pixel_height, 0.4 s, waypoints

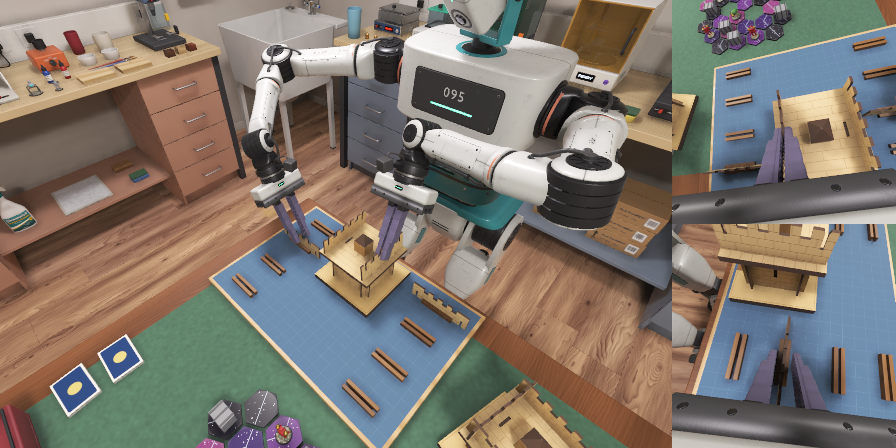R -106 679 651, 34 88 -33, -70 0 -72, 24. L 94 589 507, -27 87 -42, -71 11 69, 4. Base. Camera 730, -1 70 71, 100 2 0

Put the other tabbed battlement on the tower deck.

R300236042500500500500 L384254138509500508496 B500500500
